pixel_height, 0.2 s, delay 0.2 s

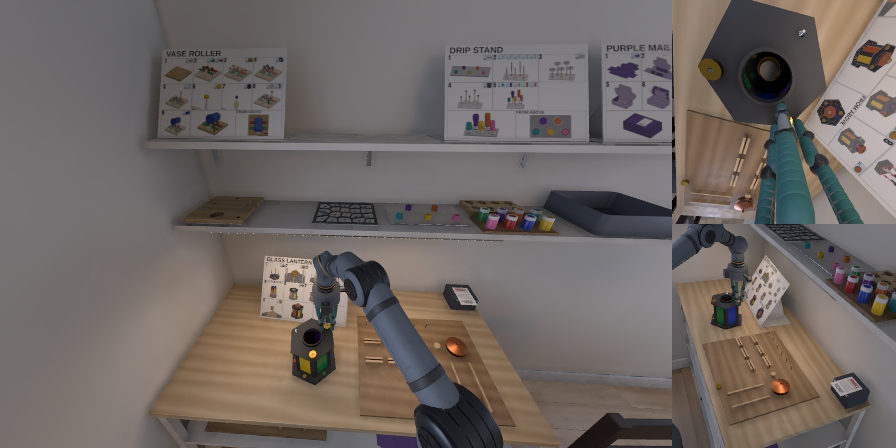R -35 762 596, 0 100 0, -87 0 49, 30. Base. Camera 918, 0 47 88, 100 0 0

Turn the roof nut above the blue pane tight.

R326324156500489500489
